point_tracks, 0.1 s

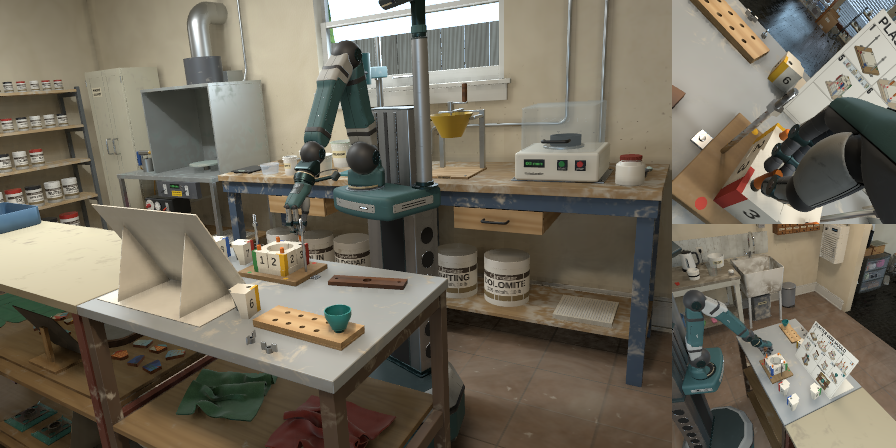R -106 17 1535, 6 96 27, -54 26 -80, 3, tips 16 37 124, 24 55 125, 7 55 126. Base. Camera 1346, -8 -96 -26
0: (295.5, 188.8, 1.503)
1: (301.2, 227.7, 1.545)
2: (296.5, 229.8, 1.526)
3: (0.016, 0.037, 0.124)
4: (0.024, 0.055, 0.125)
5: (0.007, 0.055, 0.126)
base: (0.000, 0.000, 0.000)

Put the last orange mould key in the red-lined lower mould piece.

0: (296.9, 189.8, 1.504)
1: (300.7, 229.0, 1.544)
2: (296.8, 230.7, 1.528)
3: (0.016, 0.046, 0.121)
4: (0.023, 0.052, 0.124)
5: (0.007, 0.050, 0.123)
